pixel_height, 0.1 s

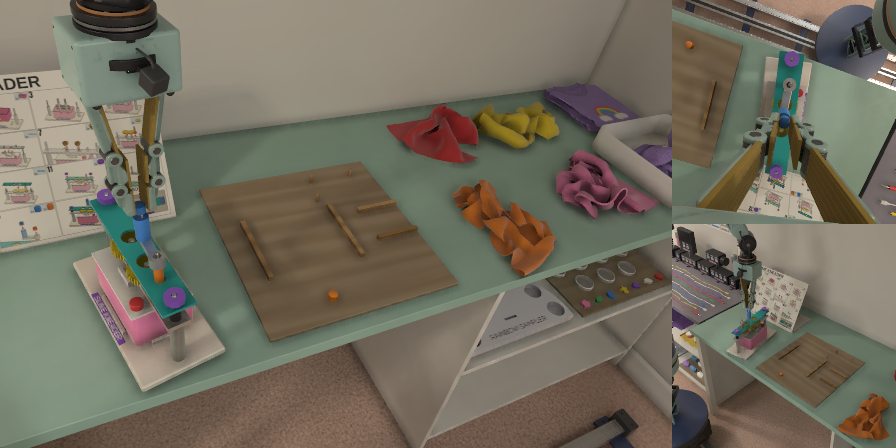R -205 519 604, 1 100 -4, -80 -2 -60, 17. Base. Camera 780, 10 66 75, 99 -14 0

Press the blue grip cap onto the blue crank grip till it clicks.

R136197254500500500483 B500500500
